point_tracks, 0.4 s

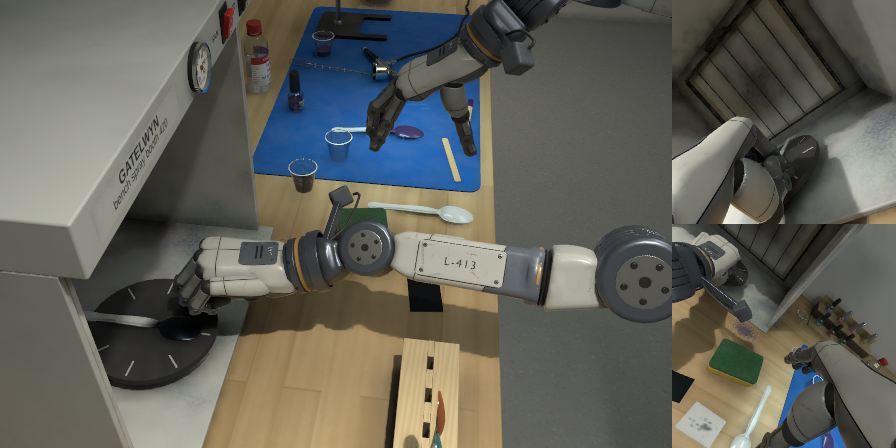R 109 -101 865, 1 75 66, -99 -10 12, 96, tips 15 -12 123, 21 106 124, 4 106 125, -13 107 122, -28 104 102. L -162 90 797, -58 61 54, 81 44 38, 0, tips 22 -44 80, 17 -47 124, 6 -44 74, -10 -40 66, -22 -39 60. Camera 623, -1 -75 -66
0: (429.5, 56.0, 0.785)
1: (468.1, 146.8, 0.858)
2: (375.5, 139.3, 0.871)
3: (0.015, -0.012, 0.123)
4: (0.021, 0.106, 0.124)
5: (0.004, 0.106, 0.125)
6: (-0.013, 0.107, 0.122)
7: (-0.028, 0.104, 0.102)
10: (248.3, 238.5, 0.732)
11: (202.9, 304.1, 0.801)
12: (187.5, 297.2, 0.793)
13: (0.022, -0.044, 0.080)
14: (0.017, -0.047, 0.124)
15: (0.006, -0.044, 0.074)
16: (-0.010, -0.040, 0.066)
17: (-0.022, -0.039, 0.060)

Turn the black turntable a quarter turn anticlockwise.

0: (429.1, 56.2, 0.786)
1: (467.7, 146.9, 0.858)
2: (375.1, 139.5, 0.872)
10: (246.5, 238.4, 0.737)
11: (202.0, 303.9, 0.805)
12: (186.6, 297.1, 0.798)
14: (0.017, -0.048, 0.124)
15: (0.006, -0.043, 0.074)
17: (-0.022, -0.038, 0.060)
